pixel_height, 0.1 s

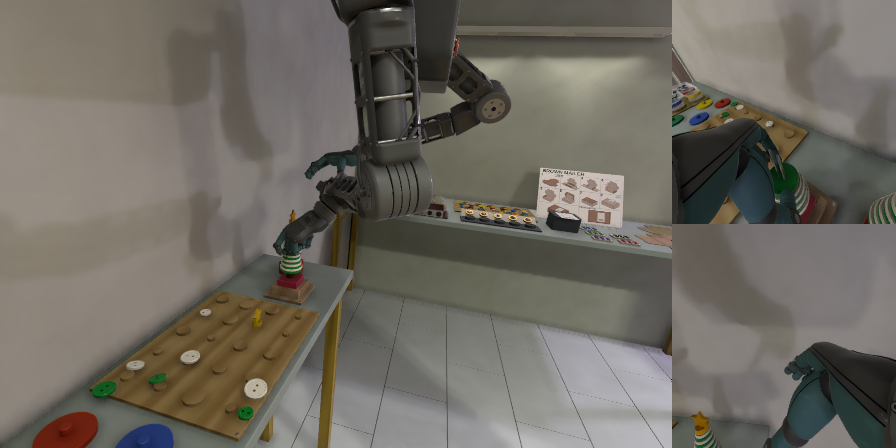R -29 214 1154, -44 79 -42, -86 -24 45, 96, tips 15 -12 123, 21 106 124, 4 106 125, -13 107 122. L -96 369 888, -21 93 30, 75 -5 66, 22, tips 17 -22 107, 17 -71 108, 6 -45 63, -10 -43 56. Base. Camera 479, 2 30 95, 100 -7 0

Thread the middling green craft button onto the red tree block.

R322179266 L290252110500500500485t501492497i501508497m500500500r500501501 B500500500
